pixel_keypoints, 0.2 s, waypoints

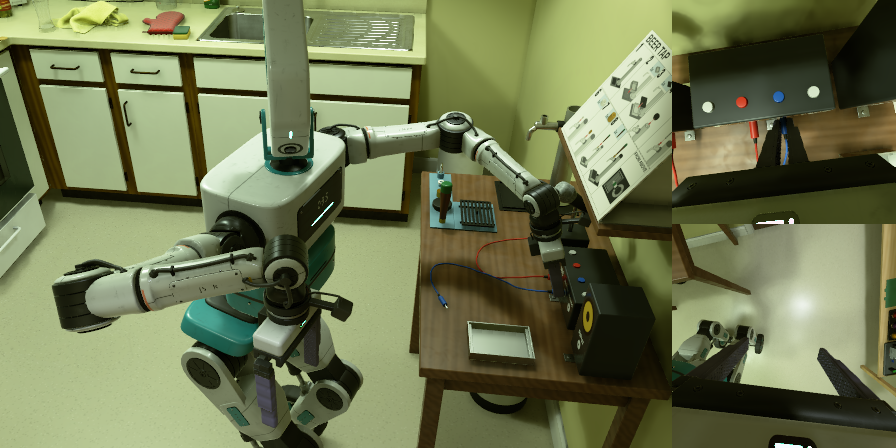R -72 265 1025, -1 82 57, -44 51 -74, 128. L 531 156 1505, 32 80 51, -11 56 -82, 11. Base. Camera 1035, 1 -82 -57

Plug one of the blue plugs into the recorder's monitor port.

R453662500 L712537500721606495717585506 B500500500
